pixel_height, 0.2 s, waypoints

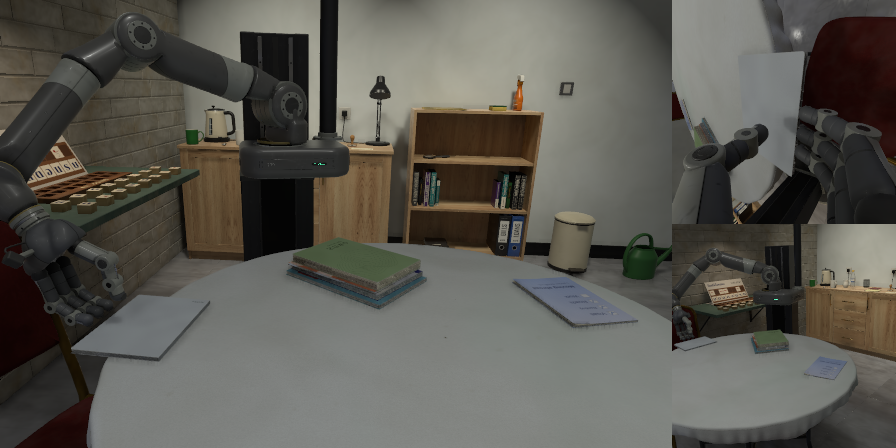R -425 388 780, 63 77 -8, -77 63 10, 37, tips 0 -33 175, 30 28 178, 0 27 177, -30 28 178. Base. Camera 434, 1 29 96, 100 -2 0

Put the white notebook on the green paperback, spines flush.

R100304037499500492501t500501501i500503500m500504500r500503500 B500500500
